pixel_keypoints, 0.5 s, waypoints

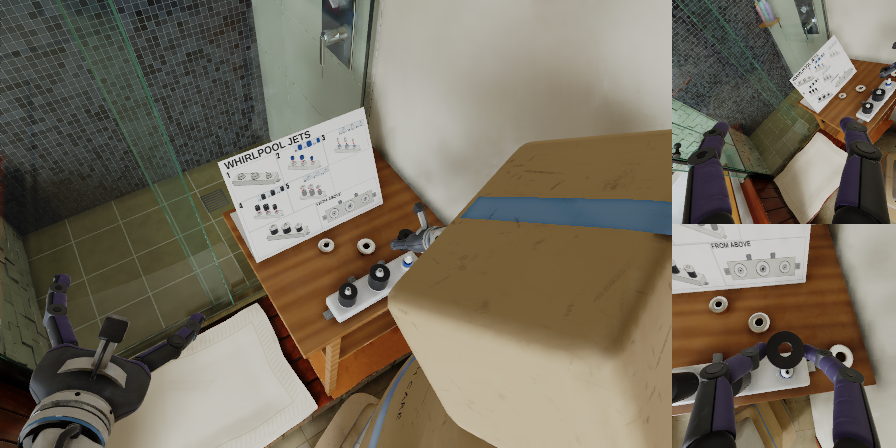R 177 36 1071, -25 1 97, 92 -29 24, 35, tips 0 -25 146, 0 26 146. L -231 91 479, -13 -44 89, 89 35 30, 126, tips 0 75 146, 0 -74 147. Base. Camera 1036, 3 -57 -82

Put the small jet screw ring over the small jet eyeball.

R596549525566550522579541520t500514496i500481494 L256742501359645501226588501 B500500500
